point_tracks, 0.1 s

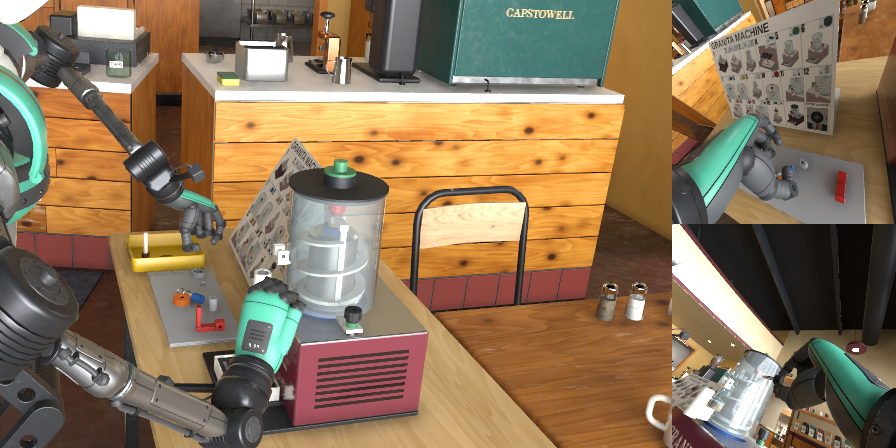R -81 103 1163, 25 -19 95, 12 -97 -23, 2, tips 15 36 124, 16 60 125, 7 45 62, -10 43 56, -22 42 51. L -254 50 1634, 11 97 22, -53 24 -81, 21, tips 16 -22 107, 17 -72 108, 7 -43 74, -10 -40 66, -21 -39 60. Base. Camera 790, 8 -93 -36
0: (247.0, 323.8, 1.049)
1: (276.0, 304.8, 1.165)
2: (277.8, 289.6, 1.160)
3: (0.015, 0.036, 0.124)
4: (0.016, 0.060, 0.125)
5: (0.007, 0.045, 0.062)
6: (-0.010, 0.043, 0.056)
7: (-0.022, 0.042, 0.051)
10: (195.7, 188.6, 1.608)
11: (198.0, 251.5, 1.617)
12: (211.7, 246.0, 1.650)
13: (0.016, -0.022, 0.107)
14: (0.017, -0.072, 0.108)
15: (0.007, -0.043, 0.074)
16: (-0.010, -0.040, 0.066)
17: (-0.021, -0.039, 0.060)
base: (0.000, 0.000, 0.000)

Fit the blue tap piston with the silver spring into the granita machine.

0: (247.0, 323.8, 1.049)
1: (276.2, 303.9, 1.165)
2: (277.8, 290.3, 1.161)
3: (0.017, 0.047, 0.120)
4: (0.018, 0.048, 0.121)
10: (191.3, 209.1, 1.646)
11: (196.4, 270.6, 1.650)
12: (210.5, 265.2, 1.680)
13: (0.016, -0.022, 0.106)
14: (0.017, -0.069, 0.108)
